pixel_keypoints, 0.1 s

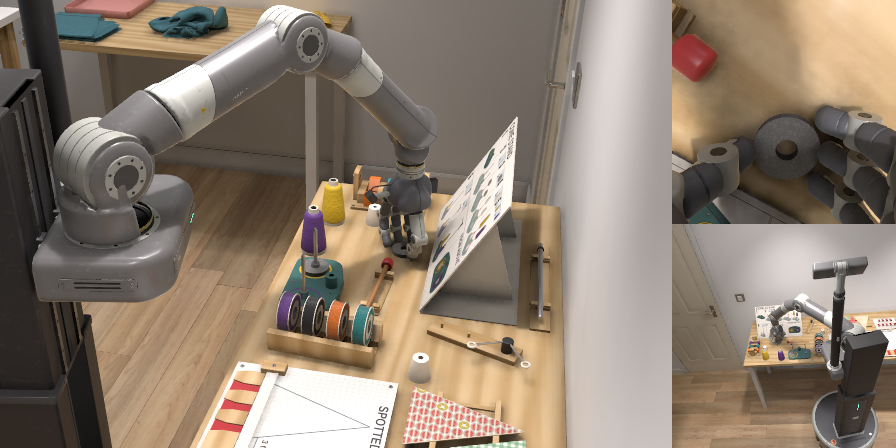R 155 43 1878, -1 86 51, -35 -48 80, 49, tips 0 -35 175, 30 32 178, 0 38 178, -30 31 178. Base. Camera 1010, 1 -86 -51

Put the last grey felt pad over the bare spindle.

R571447496574527499564509493t500501500i500500500m500495499r500501500 B500500500
